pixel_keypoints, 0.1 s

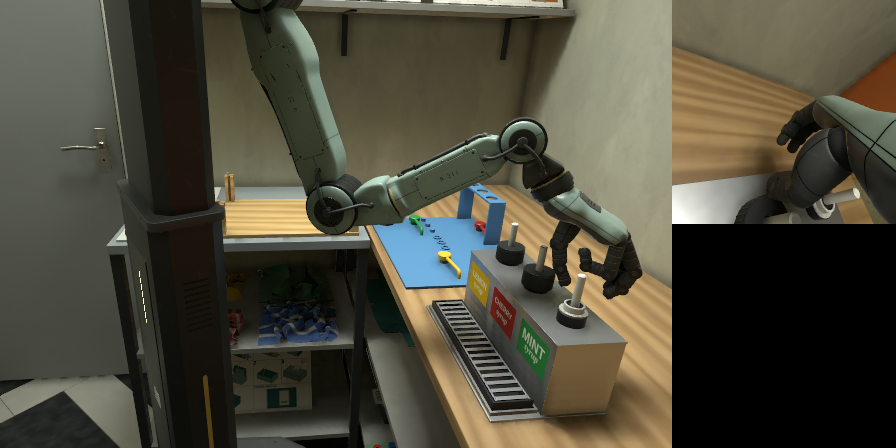R 417 95 779, 1 94 35, 88 16 -45, 47, tips 19 27 148, 31 94 150, 8 94 150, -13 48 79. Base. Camera 533, 3 -93 -37

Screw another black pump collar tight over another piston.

R754487482717583485767597481t495492501i500500500m500500500r500500499
